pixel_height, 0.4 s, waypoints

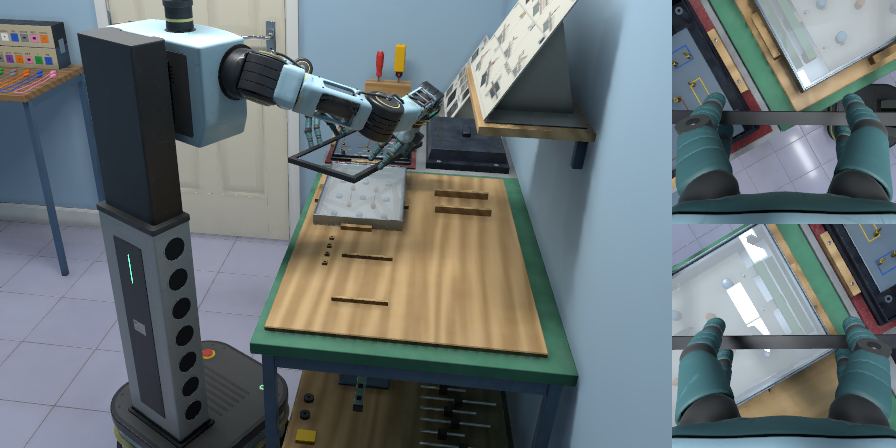R 168 676 1692, -39 87 29, 60 0 80, 112, tips 19 -66 131, 19 67 131, -19 66 131, -19 -67 131. L -11 676 1826, 39 87 -29, -60 0 -80, 112, tips 19 66 131, 19 -66 131, -19 -66 131, -19 66 131. Base. Camera 777, 1 47 88, 100 -2 0

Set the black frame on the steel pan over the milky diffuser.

R389156101501492501500i500500500m500496502r500506502 L328141101499491499500t500500500i500500500m500500500r500500500 B500500500
